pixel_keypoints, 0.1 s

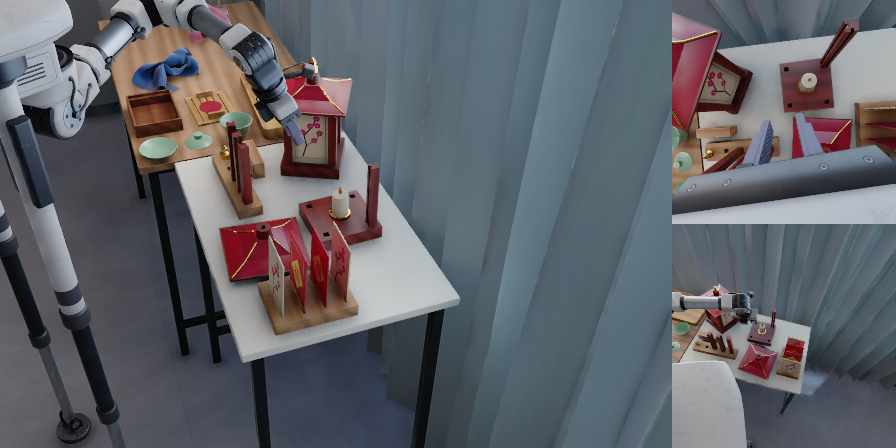R -90 -193 1584, 32 61 73, 47 56 -68, 33. Camera 1090, 1 -77 -63

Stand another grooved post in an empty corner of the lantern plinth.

R414299507429352507440369508
